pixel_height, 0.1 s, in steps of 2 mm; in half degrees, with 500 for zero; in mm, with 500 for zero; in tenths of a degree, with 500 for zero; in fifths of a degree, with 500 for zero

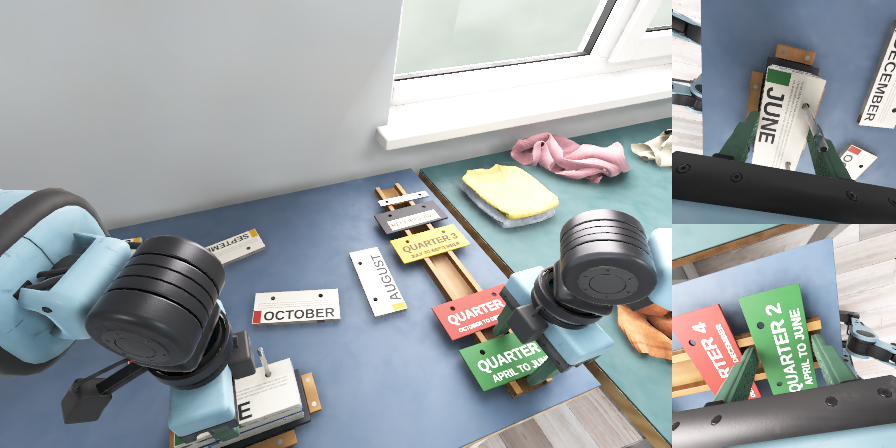R 260 452 208, 0 100 0, 30 0 -95, 63. L -128 411 131, -2 100 0, -31 0 95, 56. Base. Head 0 44. Camera 1239, 0 69 72, 100 0 0

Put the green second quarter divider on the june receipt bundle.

R518350394500500500489 L226400412500500500514 B500500500
